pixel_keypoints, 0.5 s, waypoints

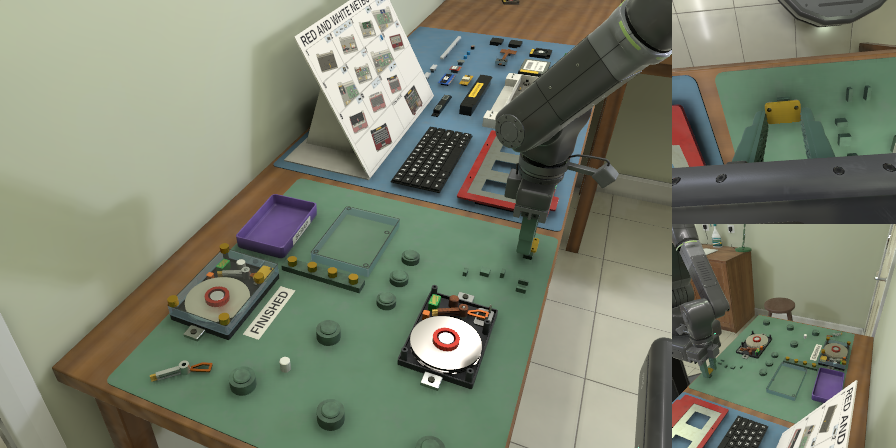R 305 24 944, 2 81 59, -42 54 -73, 33. Base. Camera 616, -2 -81 -59

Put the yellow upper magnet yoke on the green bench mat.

R703434506688523494686534519 B500500500
